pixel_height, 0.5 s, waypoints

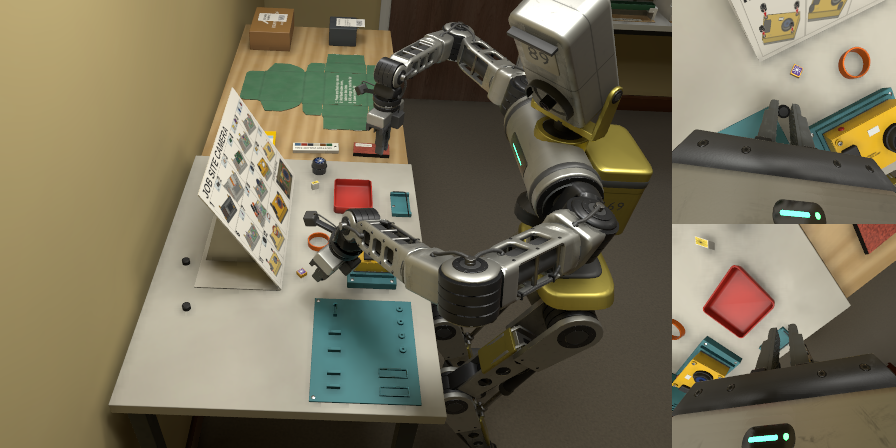R 149 818 1215, 0 100 0, 52 0 85, 14. L 4 877 825, -33 90 27, 64 0 77, 17. Base. Camera 942, 3 67 74, 100 -4 0

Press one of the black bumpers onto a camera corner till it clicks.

R381147123 L373252092500439499484 B500500500
